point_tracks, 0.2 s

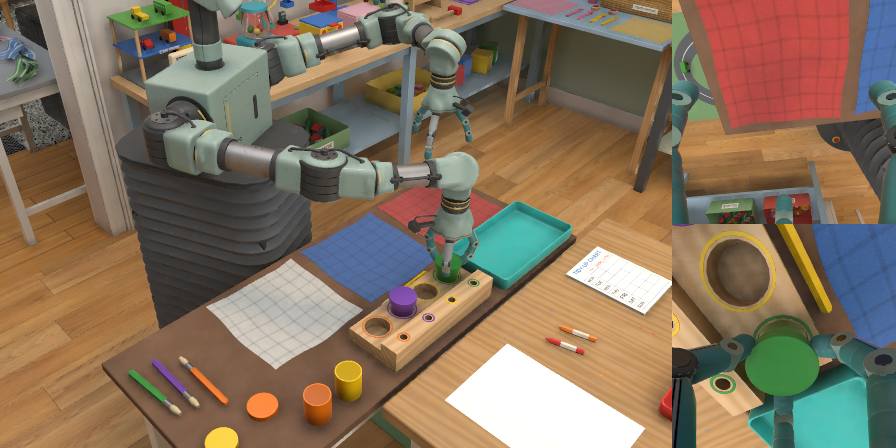R 253 85 1476, 1 81 58, 26 -57 78, 52, tips 0 -35 146, 29 16 146, -29 16 146. L 259 -216 1670, 1 81 59, -39 54 -74, 142, tips 0 82 147, 71 -41 147, -71 -41 147. Base. Camera 1009, -1 -81 -59
0: (452.3, 217.1, 1.406)
1: (445.1, 270.4, 1.448)
2: (449.2, 251.0, 1.504)
3: (0.000, -0.035, 0.146)
4: (0.029, 0.016, 0.146)
5: (-0.029, 0.016, 0.146)
10: (440.5, 94.8, 1.599)
11: (427.3, 153.0, 1.610)
12: (445.0, 124.7, 1.730)
13: (0.000, 0.082, 0.147)
14: (0.071, -0.041, 0.147)
15: (-0.071, -0.041, 0.147)
base: (0.000, 0.000, 0.000)

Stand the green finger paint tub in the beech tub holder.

0: (452.3, 218.9, 1.408)
1: (445.6, 270.1, 1.456)
2: (448.8, 254.6, 1.500)
3: (0.000, -0.005, 0.133)
4: (-0.001, -0.005, 0.129)
5: (0.003, -0.007, 0.126)
10: (440.4, 94.8, 1.599)
11: (427.2, 153.0, 1.610)
12: (444.9, 124.6, 1.730)
